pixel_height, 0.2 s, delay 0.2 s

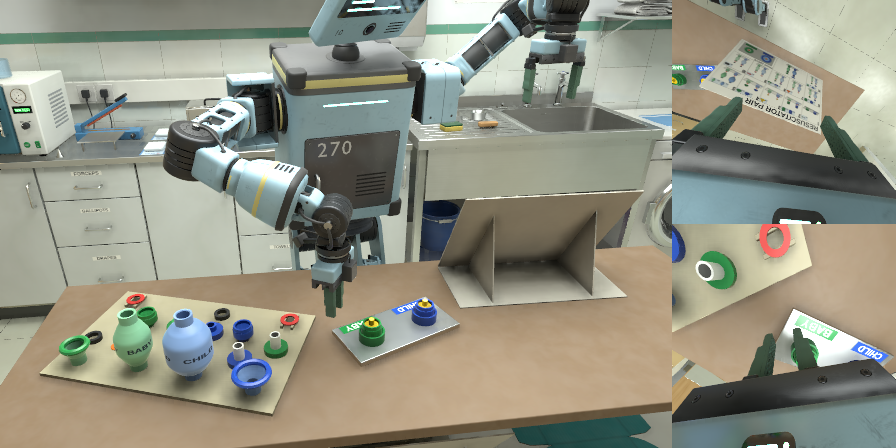R -10 606 861, 0 100 0, 39 0 92, 26. L 488 236 1160, 0 100 0, 95 0 30, 110. Base. Camera 700, 0 43 90, 100 1 0

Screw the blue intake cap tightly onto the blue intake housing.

R279305090501441501513 L548094464500500500500 B500500500
